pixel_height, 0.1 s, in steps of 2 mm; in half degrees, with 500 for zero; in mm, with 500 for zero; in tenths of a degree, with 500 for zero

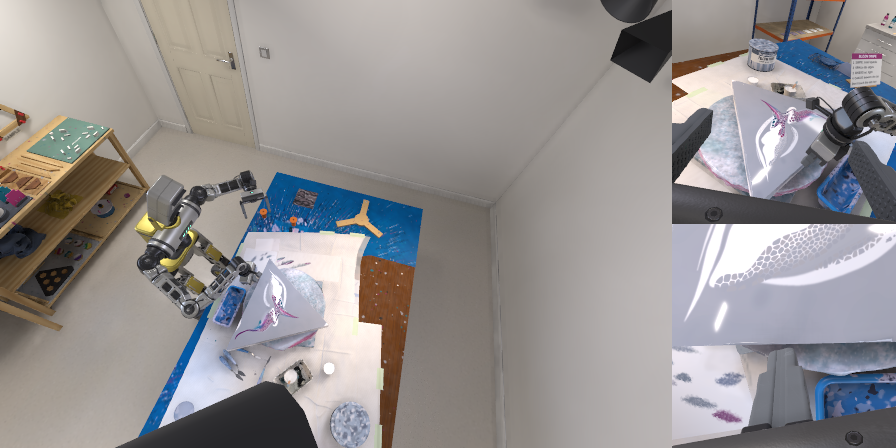R -324 1555 648, 23 97 3, -11 5 -99, 0. L -305 1271 892, 36 29 -89, -93 -1 -38, 110. Base. Camera 2489, 6 83 55, 100 -7 0

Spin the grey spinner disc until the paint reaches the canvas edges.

R254279467500500500501 B500500500
